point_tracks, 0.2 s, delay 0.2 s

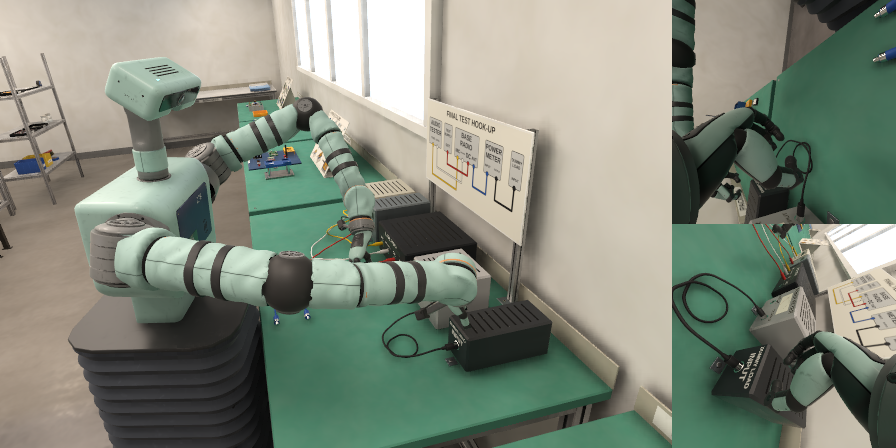R 268 198 909, 42 81 41, 3 -46 89, 16, tips 14 20 91, 14 59 92, 5 37 62. L 79 136 1075, 40 89 24, 39 -40 83, 16, tips 14 -20 90, 14 -59 91, 6 -37 62. Base. Camera 1553, -7 -91 -42
0: (444.8, 273.7, 0.860)
1: (464.9, 323.0, 0.893)
2: (461.0, 311.8, 0.925)
3: (0.014, 0.020, 0.091)
4: (0.014, 0.059, 0.092)
5: (0.005, 0.037, 0.062)
10: (348.0, 235.3, 1.046)
11: (369.2, 274.2, 1.090)
12: (364.5, 281.5, 1.061)
13: (0.014, -0.020, 0.090)
14: (0.014, -0.059, 0.091)
15: (0.006, -0.037, 0.062)
base: (0.000, 0.000, 0.000)

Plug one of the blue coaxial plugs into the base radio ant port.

0: (444.7, 273.6, 0.860)
1: (464.8, 322.8, 0.893)
2: (461.0, 311.8, 0.925)
3: (0.015, 0.020, 0.091)
10: (325.1, 237.4, 1.058)
11: (347.0, 276.3, 1.100)
12: (338.2, 283.7, 1.077)
13: (0.014, -0.019, 0.091)
15: (0.006, -0.037, 0.061)
